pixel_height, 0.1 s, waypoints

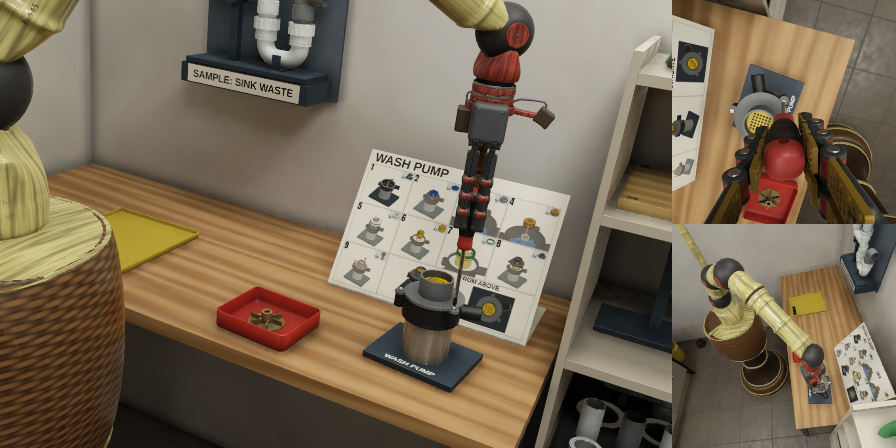R 251 368 1070, 0 100 0, -18 0 -98, 30. Base. Camera 666, 4 36 93, 99 -11 0

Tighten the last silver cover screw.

R469216292500508500491 B500499500
